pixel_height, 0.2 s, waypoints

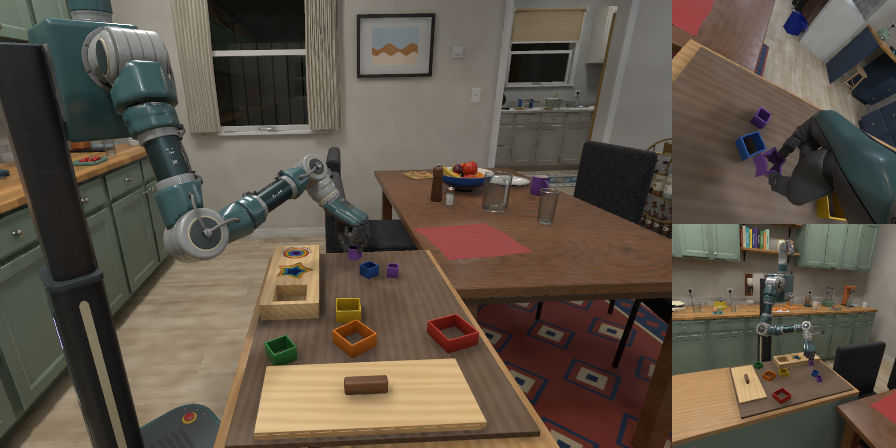R 38 389 906, 1 100 0, 97 -1 -25, 10, tips 15 29 124, 16 63 125, 6 45 62, -10 43 56, -22 41 51. Base. Camera 492, -1 34 94, 100 2 0

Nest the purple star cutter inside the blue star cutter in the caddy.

R330250100499501501490t501510497i501490497m500500500r500500500l500500500 B500500500
